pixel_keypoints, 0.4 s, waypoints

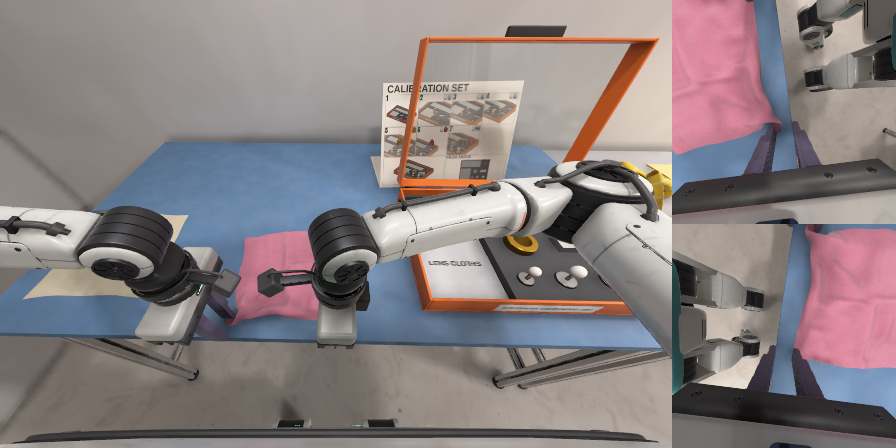R -5 195 424, -4 67 74, 2 -74 67, 30. L -216 192 428, 0 67 74, -2 74 -67, 30. Base. Head 0 48. Camera 472, 0 -67 -74

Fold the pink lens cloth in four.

R500587432496655445498614449 L349581437376650448387609452 B500500500
